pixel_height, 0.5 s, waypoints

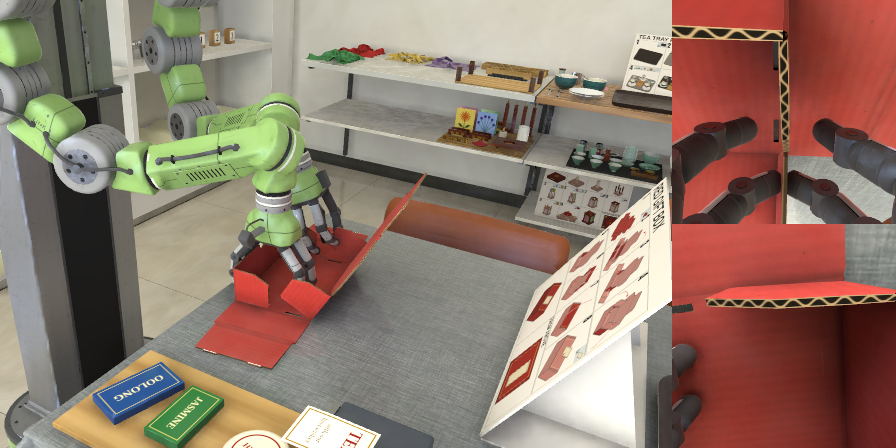R -78 535 886, 0 100 1, -91 0 43, 106, tips 19 -62 147, 18 60 147, -18 59 147, -18 -64 147. L 17 509 1019, 42 90 -14, 32 0 95, 33, tips 19 25 146, 18 -25 147, -18 -7 145, -18 7 144. Base. Camera 551, 3 42 91, 100 -6 0

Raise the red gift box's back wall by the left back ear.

R269288005502501506498t500502501i500500500m500500500r500499500 L320245027508500521499t500500500i500500500m500516492r500483491 B500500500
